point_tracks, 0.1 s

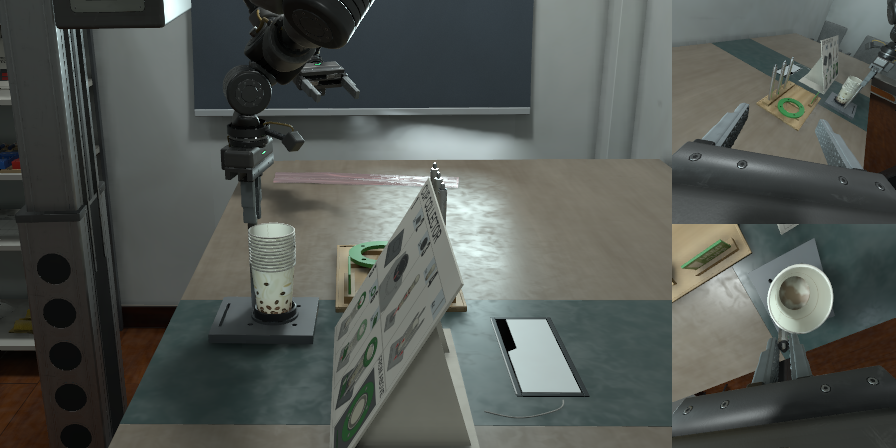R -140 -17 1393, 1 95 33, -23 32 -92, 15. L 0 -294 1890, 43 57 -70, -89 15 -43, 88. Base. Camera 625, -1 -94 -33
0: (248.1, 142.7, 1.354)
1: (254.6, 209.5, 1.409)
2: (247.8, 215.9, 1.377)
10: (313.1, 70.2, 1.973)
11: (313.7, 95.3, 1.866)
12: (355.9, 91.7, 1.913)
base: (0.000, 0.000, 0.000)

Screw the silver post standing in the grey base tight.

0: (248.1, 143.8, 1.356)
1: (254.6, 212.0, 1.403)
2: (247.6, 215.3, 1.387)
10: (313.2, 70.2, 1.974)
11: (313.8, 95.4, 1.866)
12: (356.0, 91.7, 1.913)
